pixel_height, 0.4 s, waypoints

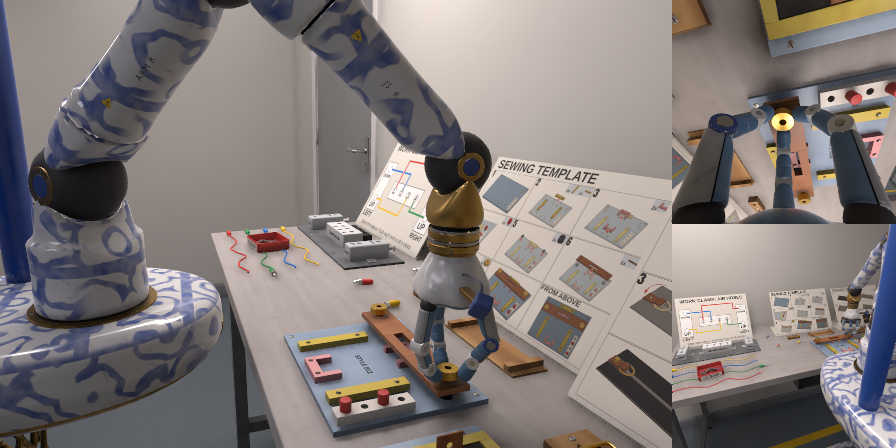R 137 310 554, 0 100 -1, -92 0 40, 25, tips 0 -22 147, 17 10 147, -18 10 147. Base. Camera 360, 0 22 97, 100 0 0

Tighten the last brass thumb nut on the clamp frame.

R445365050501514499482t500515493i487492492m514492491 B500500500
